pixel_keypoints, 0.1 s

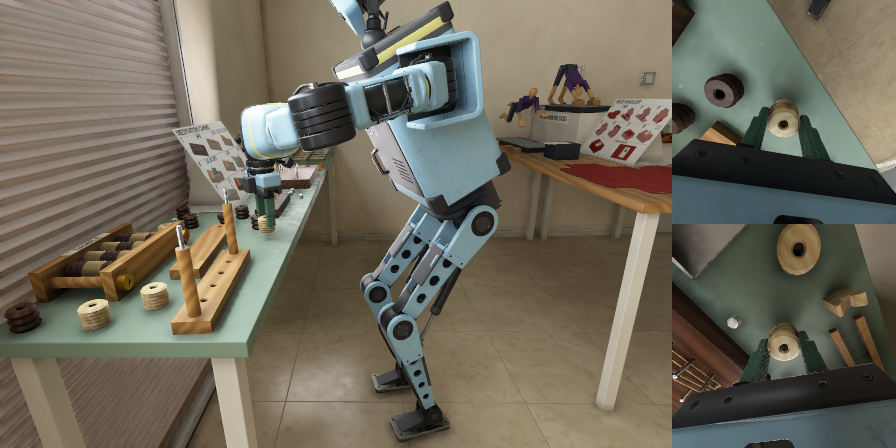R -358 -257 1704, 6 94 33, -91 -9 41, 40. L -175 -12 946, 4 95 32, 57 24 -79, 41. Base. Camera 1109, -5 -95 -32

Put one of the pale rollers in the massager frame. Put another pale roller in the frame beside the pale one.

R417359479424400481416399477 L422391473431467479423462469
